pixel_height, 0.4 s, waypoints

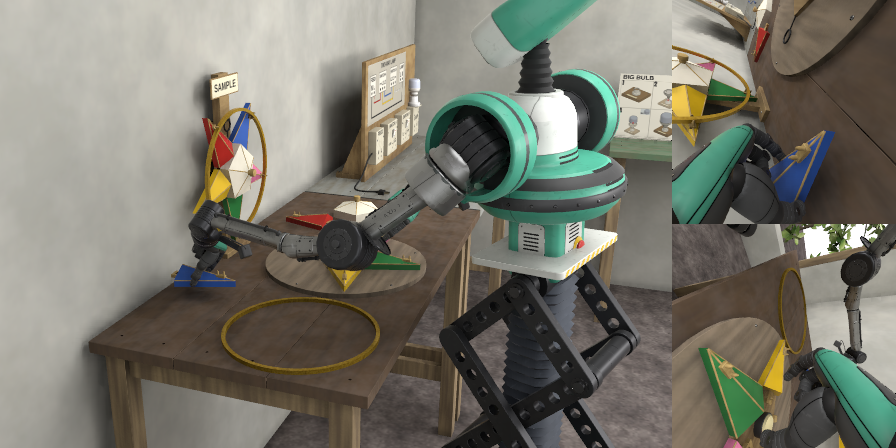R 123 626 1726, -61 76 22, -33 1 -94, 45, tips 16 6 124, 15 88 126, 7 43 74, -9 40 66, -21 39 59. L -311 672 1584, -45 88 15, -32 0 -95, 34, tips 15 -12 124, 15 -77 125, 6 -44 65, -10 -41 57, -22 -41 52. Base. Camera 720, 0 33 95, 100 0 0

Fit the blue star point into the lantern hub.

R385234094500500500499t500500500i500500500m500500500r500500500l500500500 L217256099500500500485t501488499i501512498m500500498r500499499l500500499 B500500500
